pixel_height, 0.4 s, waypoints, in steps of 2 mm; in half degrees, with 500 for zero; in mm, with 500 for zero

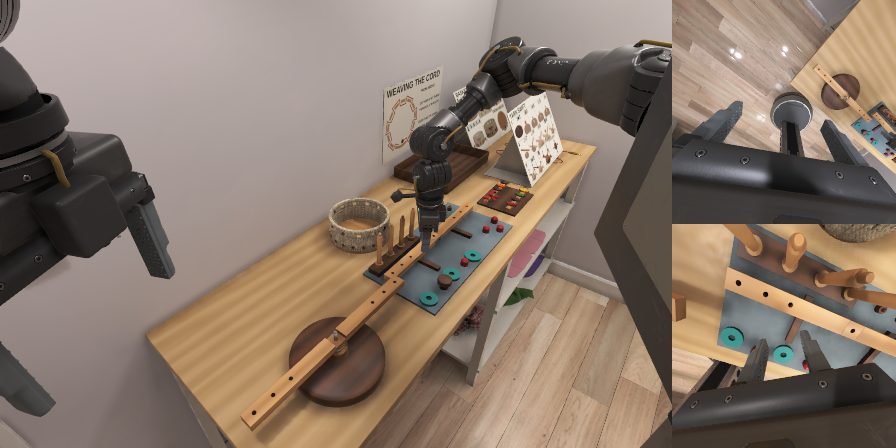R 212 640 802, 0 100 0, 13 0 99, 45. L -178 201 177, 0 100 0, 28 0 96, 110. Camera 1552, -3 58 82, 100 5 0

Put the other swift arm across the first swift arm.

R432228451500447500500 L104317676
